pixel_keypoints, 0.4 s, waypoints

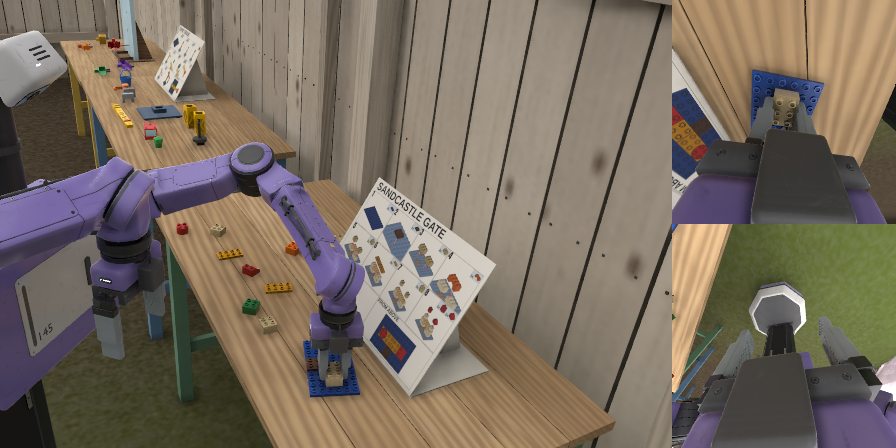R -287 146 853, -6 89 46, -28 43 -86, 94. L -5 282 1154, -6 89 46, -99 1 -14, 30. Base. Camera 1551, 6 -89 -46

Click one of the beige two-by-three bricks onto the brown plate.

R291543500 L500650506485725506506723505
